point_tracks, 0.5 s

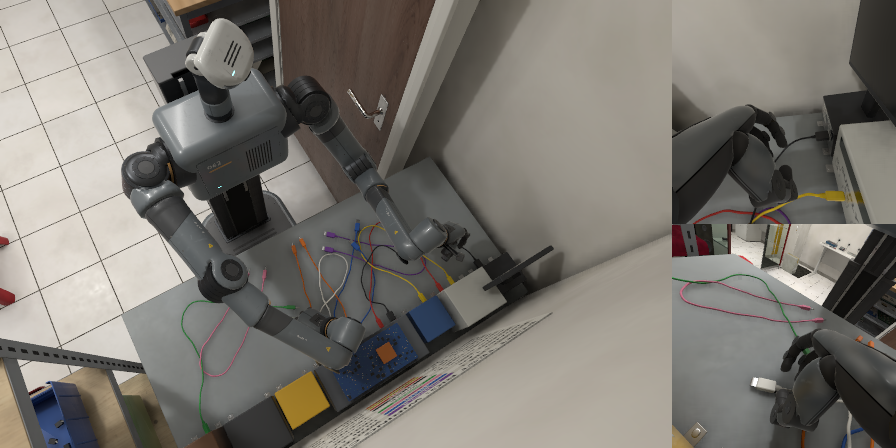R -95 323 1282, -22 56 80, -69 -67 28, 13, tips 17 26 108, 26 66 109, 6 44 75, -13 40 66. L 349 80 1307, 18 61 77, -62 68 -40, 13, tips 17 -26 108, 26 -67 109, 6 -44 74, -13 -40 67. Base. Camera 1342, 7 -35 -93
0: (309.6, 317.7, 1.187)
1: (306.1, 338.0, 1.278)
2: (298.6, 329.7, 1.287)
3: (0.017, 0.026, 0.108)
4: (0.026, 0.066, 0.109)
5: (0.006, 0.044, 0.075)
6: (-0.013, 0.040, 0.066)
10: (454.0, 225.5, 1.214)
11: (449.9, 254.0, 1.300)
12: (455.5, 246.2, 1.313)
13: (0.017, -0.026, 0.108)
14: (0.026, -0.067, 0.109)
15: (0.006, -0.044, 0.074)
16: (-0.013, -0.040, 0.067)
base: (0.000, 0.000, 0.000)

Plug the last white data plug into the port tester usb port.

0: (307.1, 322.5, 1.209)
1: (303.9, 342.4, 1.299)
2: (296.6, 334.4, 1.308)
3: (0.017, 0.025, 0.107)
4: (0.025, 0.067, 0.108)
5: (0.006, 0.044, 0.074)
10: (454.0, 225.3, 1.215)
11: (449.9, 253.9, 1.301)
12: (455.6, 246.1, 1.314)
13: (0.016, -0.026, 0.108)
